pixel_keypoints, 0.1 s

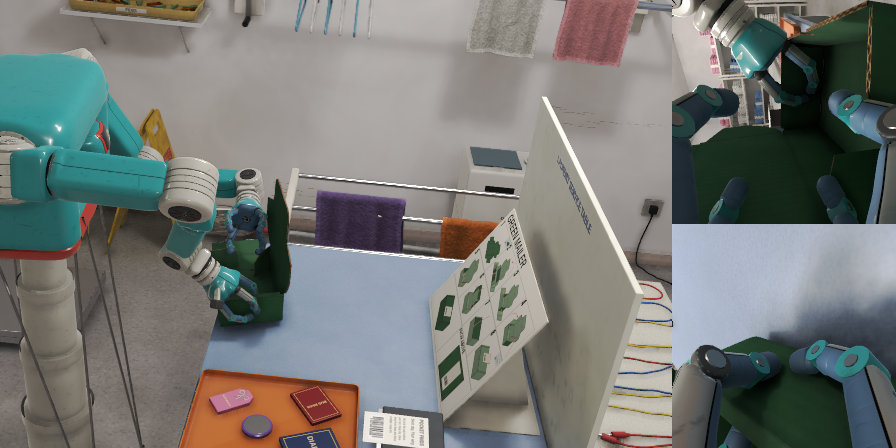R -179 186 1781, 65 63 42, -60 9 80, 10, tips 0 -12 120, 14 0 120, 0 11 119, -13 0 121. L -210 37 1911, 3 62 -78, -75 53 40, 77, tips 0 45 123, 45 0 123, 0 -45 123, -43 0 123. Base. Camera 1087, 9 -87 -49

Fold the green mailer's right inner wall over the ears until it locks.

R378580501420630502415630498t500512492i477500485m500480486r524500483 L410476500397533496416513503t500482496i474500494m500526494r524500494 B500500500
